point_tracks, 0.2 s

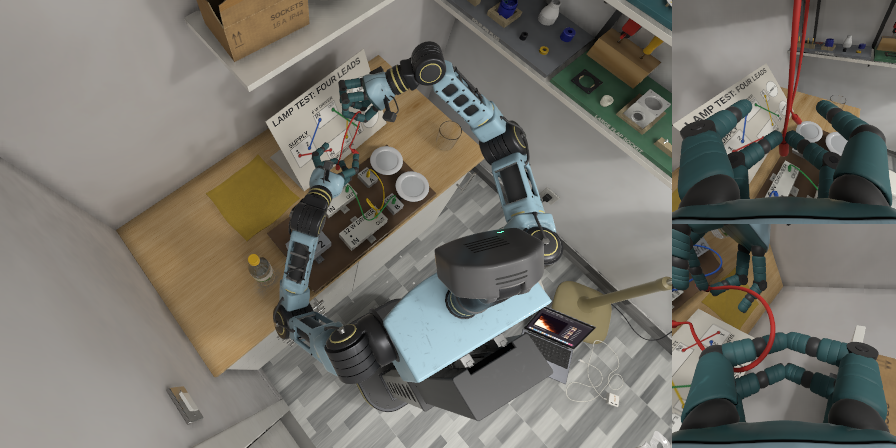R 11 -269 919, -84 32 45, -53 -23 -82, 0, tips 19 -3 110, 19 8 111, -19 6 111, -19 -5 110. L 9 -174 1017, 33 -75 58, 93 35 -8, 66, tips 19 41 131, 19 -41 131, -19 -9 127, -19 9 127. Base. Camera 1260, 0 -35 -94
0: (384.8, 85.3, 0.865)
1: (341.6, 111.4, 0.927)
2: (337.3, 107.4, 0.911)
3: (0.019, -0.003, 0.110)
4: (0.019, 0.008, 0.111)
5: (-0.019, 0.006, 0.111)
6: (-0.019, -0.005, 0.110)
10: (322.5, 188.4, 0.948)
11: (353.8, 162.0, 1.014)
12: (323.1, 151.0, 1.020)
13: (0.019, 0.041, 0.131)
14: (0.019, -0.041, 0.131)
15: (-0.019, -0.009, 0.127)
16: (-0.019, 0.009, 0.127)
base: (0.000, 0.000, 0.000)

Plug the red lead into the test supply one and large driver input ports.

0: (393.1, 87.0, 0.886)
1: (350.3, 111.6, 0.949)
2: (346.0, 106.3, 0.935)
3: (0.019, 0.003, 0.106)
4: (0.019, -0.002, 0.104)
5: (-0.019, -0.002, 0.104)
6: (-0.019, 0.004, 0.104)
10: (308.9, 191.5, 0.918)
11: (341.6, 165.9, 0.989)
12: (311.0, 151.0, 0.985)
13: (0.019, 0.041, 0.130)
15: (-0.019, 0.004, 0.119)
16: (-0.019, -0.005, 0.120)
